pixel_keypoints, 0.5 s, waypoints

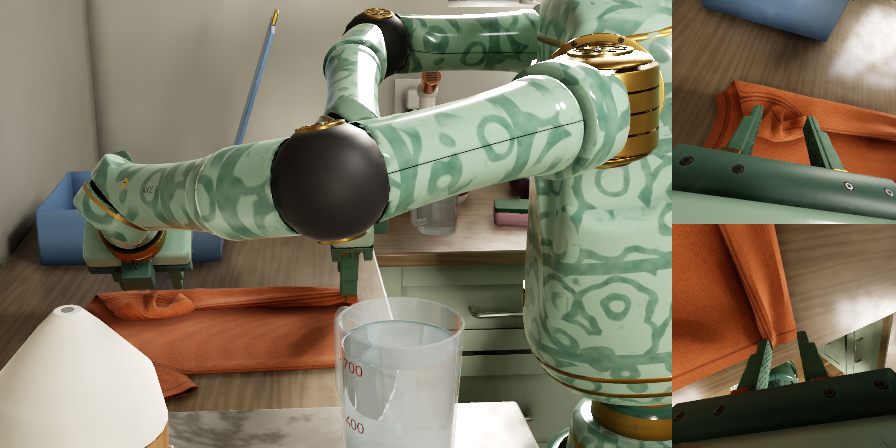R 14 62 1177, -1 76 65, -7 -65 75, 32. L -217 64 1124, -4 43 90, 100 -3 6, 49. Base. Camera 460, 0 -95 -31

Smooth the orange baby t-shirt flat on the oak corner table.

R513419499513564488510522494 L301481500344555497285557497 B500500500
